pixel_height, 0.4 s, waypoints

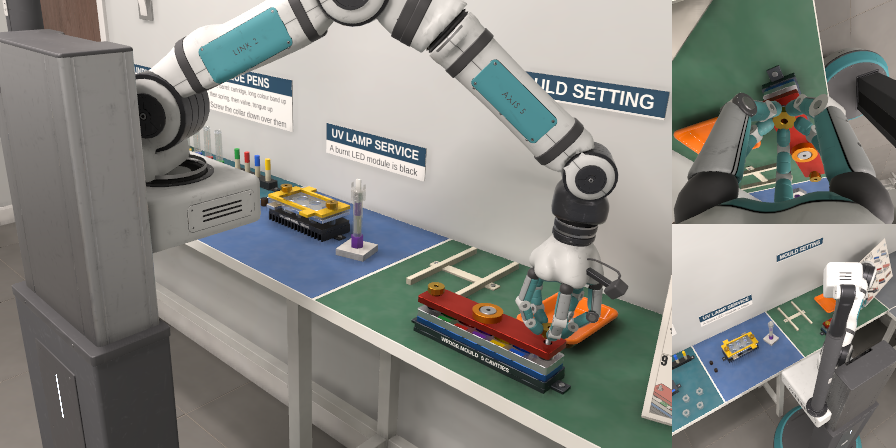R 335 533 915, -6 100 3, -85 -7 51, 25, tips 0 -18 145, 17 -6 145, 13 17 145, -13 17 145, -20 -7 146. Base. Camera 633, 0 37 93, 100 -1 0

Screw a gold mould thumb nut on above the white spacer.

R551329094500500500485t500505498i490504494m491491494r511488491l511507494 B500500500
